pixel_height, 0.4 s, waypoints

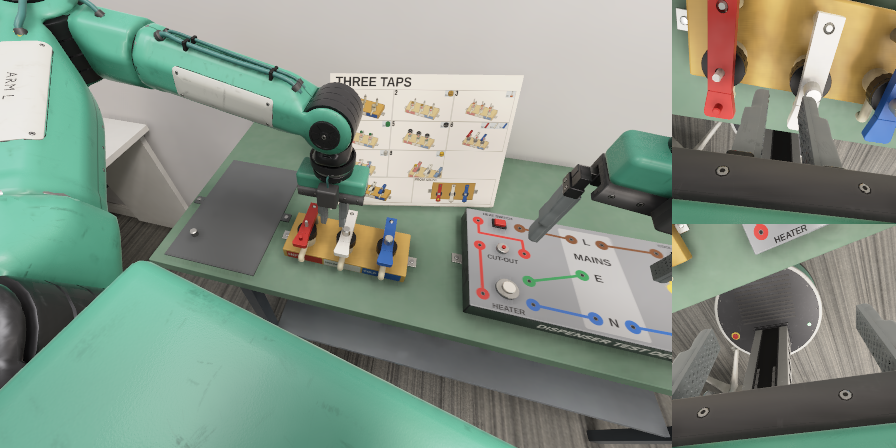R 286 258 166, 0 100 0, 90 0 -43, 110. L -6 418 339, 0 100 0, 97 0 -24, 24. Base. Head 25 52. Camera 546, 0 79 61, 100 0 0

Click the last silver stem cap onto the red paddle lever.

R597247288500500500500 L257214107 B500500500
